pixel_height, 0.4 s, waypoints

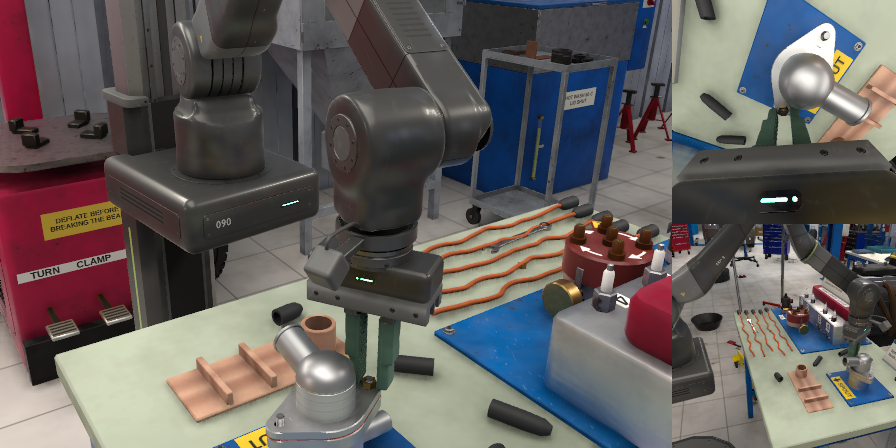R 36 375 534, 0 100 0, -91 0 41, 16. Camera 465, 0 39 92, 100 -1 0

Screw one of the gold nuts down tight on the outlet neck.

R367369090500444500484
